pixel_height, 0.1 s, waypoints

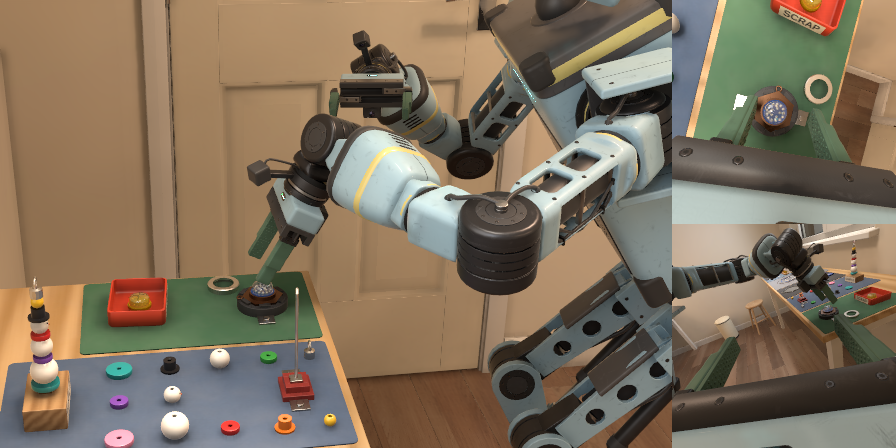R 72 574 1702, -8 7 -99, -100 6 8, 110. L -88 689 1361, -48 88 -3, -23 -10 97, 60. Camera 758, 1 42 91, 100 -3 0

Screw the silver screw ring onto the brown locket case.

R368111184 L247252076528437483499
